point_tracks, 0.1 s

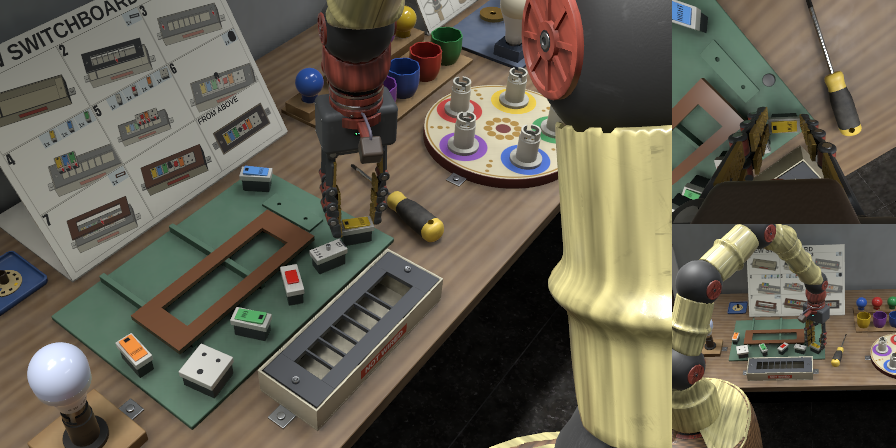R 25 -15 1039, 1 73 68, 97 -16 16, 44. Camera 1533, -1 -73 -68
0: (354.7, 139.2, 0.957)
1: (330.6, 215.4, 1.034)
2: (377.0, 207.6, 1.044)

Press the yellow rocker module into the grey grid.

0: (354.6, 132.2, 0.949)
1: (333.9, 208.9, 1.027)
2: (373.5, 202.3, 1.036)
